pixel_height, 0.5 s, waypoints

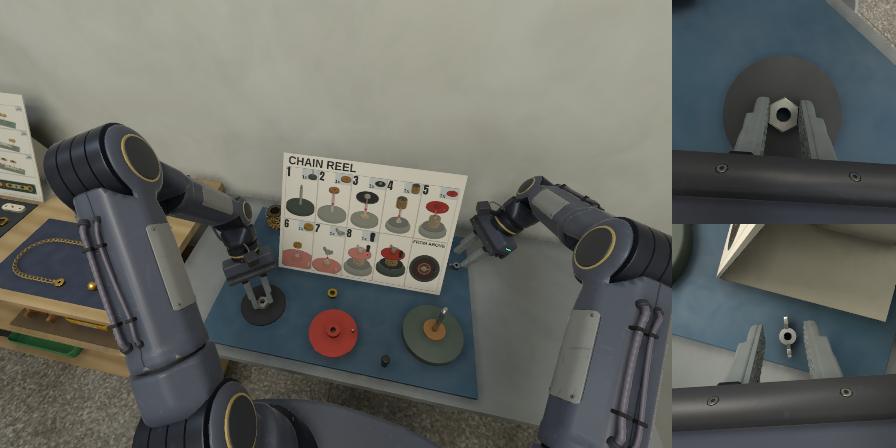R 322 661 475, -49 87 -7, -14 0 99, 34. L -178 694 371, 22 86 -45, -90 0 -43, 25. Base. Camera 728, 0 75 66, 100 0 0

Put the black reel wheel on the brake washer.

R462255068 L284294080501492500475 B500500500
